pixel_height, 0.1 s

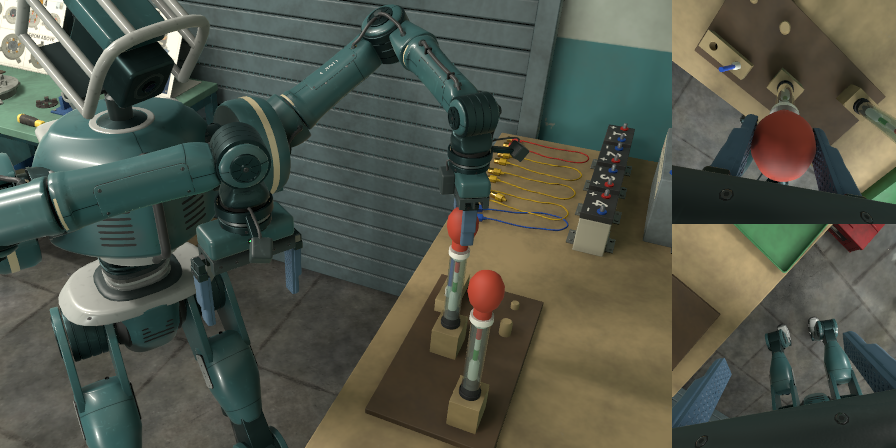R -108 560 681, 0 100 0, -85 0 -53, 110. L 216 621 941, 4 100 3, 4 2 -100, 51. Base. Camera 900, 0 55 84, 100 0 0

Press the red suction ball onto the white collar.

R251297340 L462233266501500501490 B500500500
